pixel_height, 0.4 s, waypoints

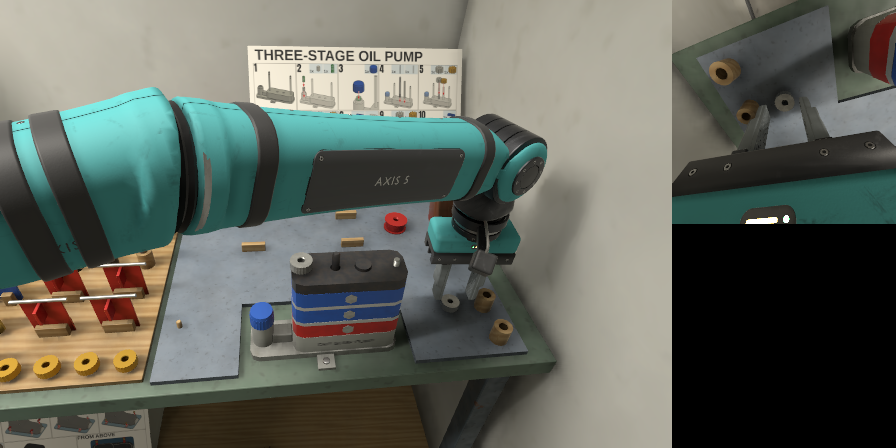R 203 470 441, 0 100 0, -100 0 -4, 40. Camera 512, 3 63 78, 100 -5 0

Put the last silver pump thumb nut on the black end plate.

R450300017500491500500
